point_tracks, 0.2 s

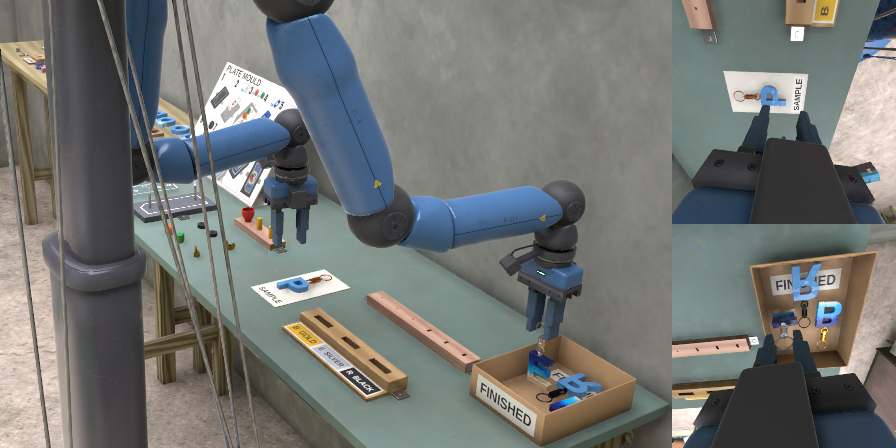R 346 173 1557, -5 92 39, 62 33 -72, 26. L -92 27 1828, -5 92 39, -91 12 -40, 40. Base. Camera 860, 5 -92 -38
0: (551.3, 261.3, 1.511)
1: (531.0, 320.6, 1.574)
2: (552.5, 331.9, 1.540)
10: (290.0, 179.3, 1.782)
11: (274.1, 238.5, 1.816)
12: (302.4, 234.6, 1.840)
base: (0.000, 0.000, 0.000)

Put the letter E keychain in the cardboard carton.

0: (539.4, 269.5, 1.497)
1: (519.6, 329.1, 1.559)
2: (540.0, 340.3, 1.528)
10: (289.9, 179.2, 1.781)
11: (274.0, 238.4, 1.816)
12: (302.4, 234.5, 1.840)
